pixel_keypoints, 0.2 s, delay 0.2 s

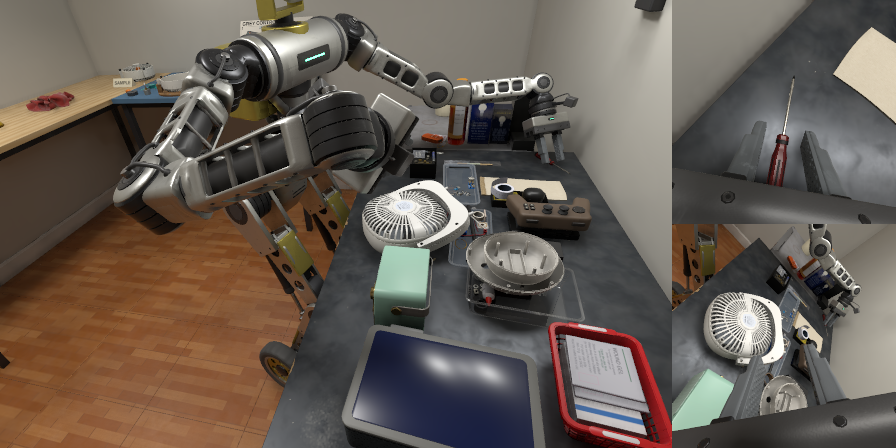R 87 -102 546, 40 -7 91, 51 -81 -28, 40. L 617 -187 1055, 20 98 0, -97 20 -14, 36. Base. Camera 1271, -8 -82 -57

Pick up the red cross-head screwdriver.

R532379500 L706341502 B500500500
